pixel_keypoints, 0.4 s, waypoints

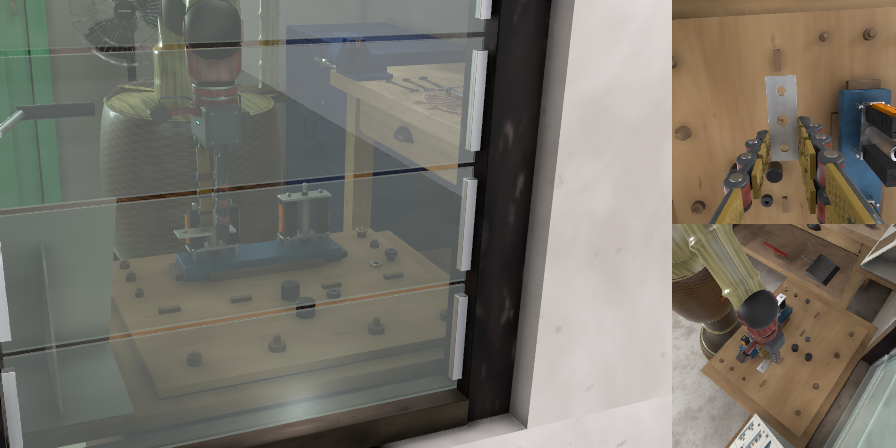R -173 -4 1319, -2 94 33, -39 -31 87, 27. Base. Camera 596, 2 -94 -34

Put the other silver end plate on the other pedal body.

R384320554389435563385431545 B500500500
